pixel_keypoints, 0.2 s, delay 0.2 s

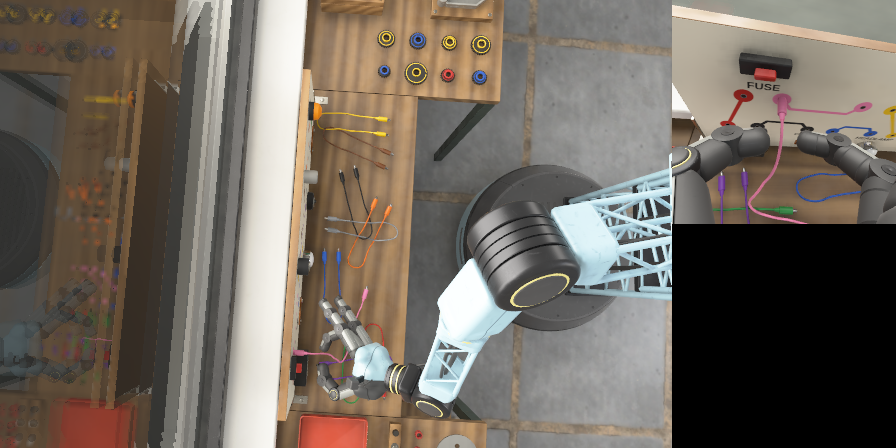R -33 296 1257, -84 -12 54, 11 -99 -4, 24, tips 0 -25 158, 30 124 157, 0 22 160, -30 125 157. Base. Camera 1467, 1 -9 -100

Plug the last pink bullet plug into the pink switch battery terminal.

R531716497484707500485683500t500500500i500499500m500499500r500500500 B500500500
